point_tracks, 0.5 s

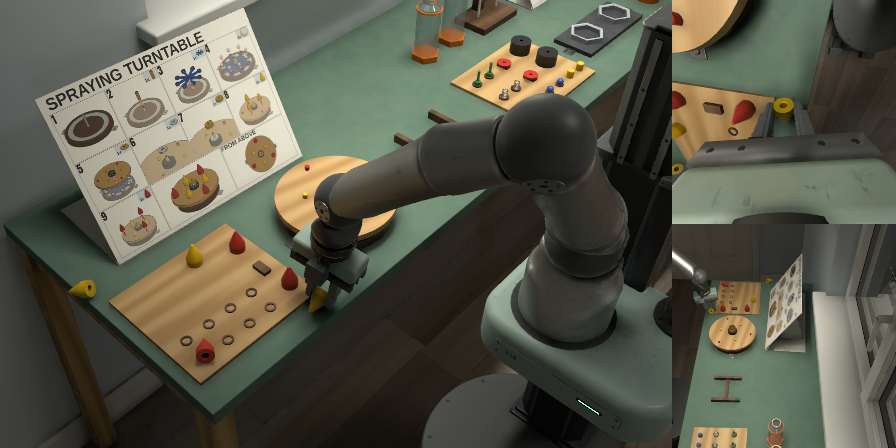R -23 112 1264, -14 65 75, 83 49 -27, 27. Camera 978, 1 -72 -69
0: (330.6, 246.0, 1.174)
1: (308.3, 285.1, 1.270)
2: (332.6, 300.2, 1.257)

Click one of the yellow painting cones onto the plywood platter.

0: (337.8, 214.7, 1.182)
1: (325.7, 263.1, 1.274)
2: (347.8, 274.6, 1.257)
